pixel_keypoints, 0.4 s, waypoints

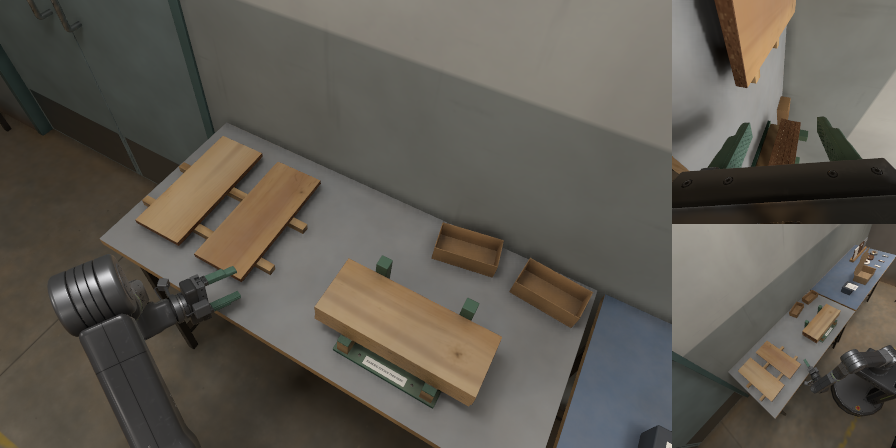R -254 148 1202, 82 -34 45, 0 -79 -61, 76. Base. Camera 1148, 0 -59 -80

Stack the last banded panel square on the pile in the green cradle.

R309592553357574550348540543 B500500500
